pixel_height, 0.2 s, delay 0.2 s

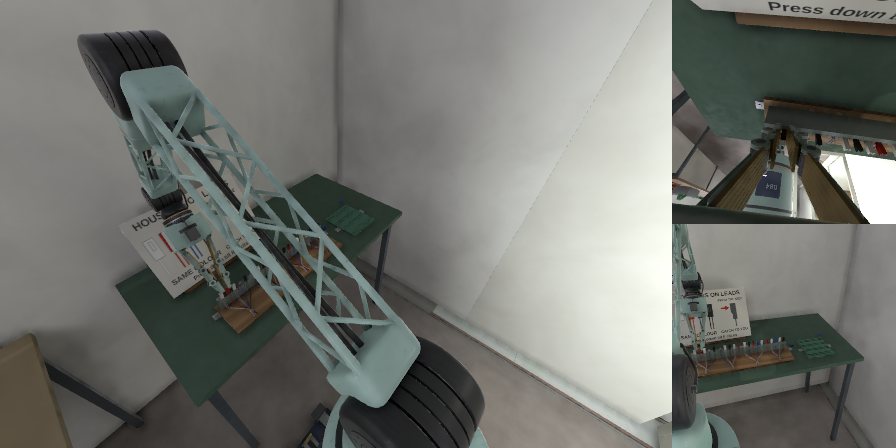R -380 728 551, 48 77 -42, 65 1 76, 15. Camera 820, 0 65 76, 100 0 0

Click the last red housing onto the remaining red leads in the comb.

R221283093500500500510
